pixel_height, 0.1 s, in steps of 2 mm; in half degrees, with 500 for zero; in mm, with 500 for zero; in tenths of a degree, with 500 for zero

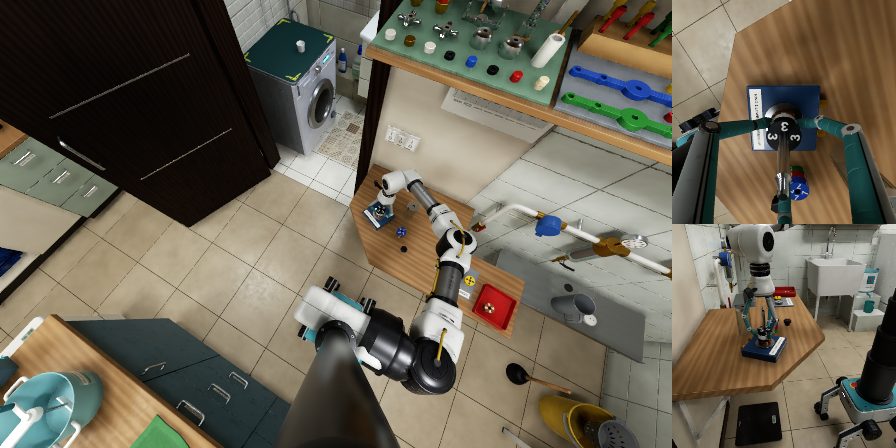R 233 1124 509, 0 100 0, 100 0 8, 38, tips 0 -25 197, 20 15 198, -21 14 198. Base. Camera 1977, 0 93 36, 100 0 0

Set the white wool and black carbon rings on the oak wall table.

R382205454500500500517t500546479i445462464m556465464 B500500500
